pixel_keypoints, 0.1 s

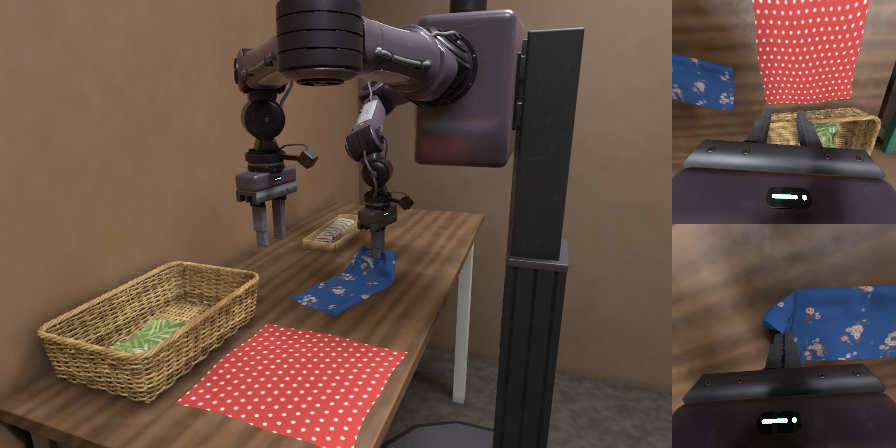R 106 73 1234, 3 96 29, -63 24 -74, 2. L -117 21 877, 3 96 28, -55 25 -80, 36. Base. Camera 489, -3 -96 -29

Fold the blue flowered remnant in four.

R539472498543537500537542496 L430418500 B500500500
